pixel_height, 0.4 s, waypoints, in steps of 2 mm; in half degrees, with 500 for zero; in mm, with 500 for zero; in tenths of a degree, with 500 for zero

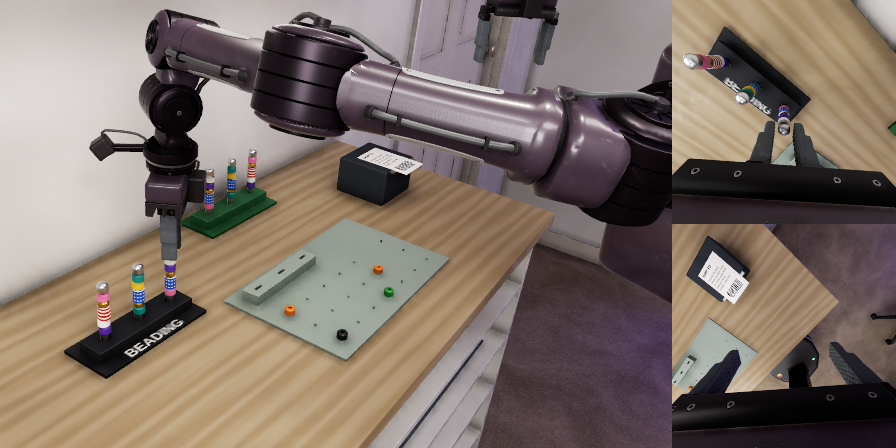R 346 300 1258, 0 100 0, 97 0 24, 110. L -175 514 850, 0 100 0, -3 0 100, 22. Base. Camera 1509, 5 47 88, 99 -11 0

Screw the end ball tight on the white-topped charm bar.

R509055605 L170244498500500500487 B500500500
